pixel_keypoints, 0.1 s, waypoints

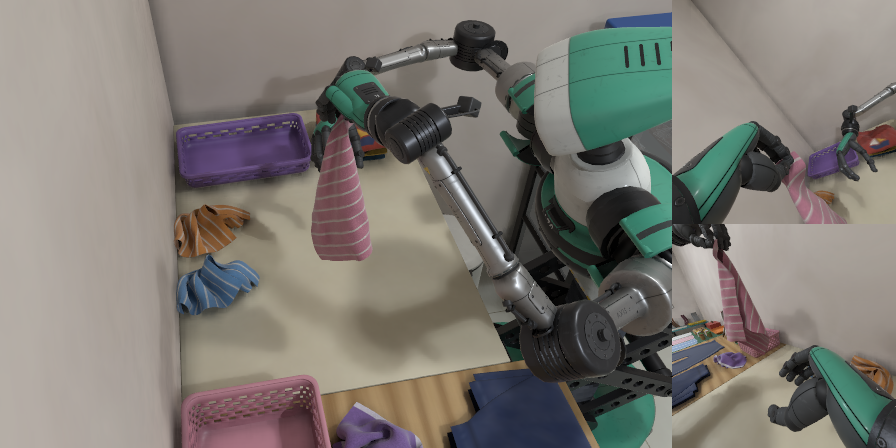R 23 -120 1307, 34 94 -8, -79 24 -57, 44, tips 15 18 125, 21 76 126, 4 77 125, -12 77 122, -28 79 109. L 20 -165 985, -27 24 93, 38 92 -12, 0, tips 15 -49 120, 22 -54 125, 4 -55 124, -12 -51 122, -28 -53 109. Base. Camera 1772, 0 -72 -69

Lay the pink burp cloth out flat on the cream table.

R489335507522409493499416498t500500499i500501500m500500500r500499500l501499500 L537285509516344509512327509t503491495i498511496m500504498r500500500l500500500 B501500500
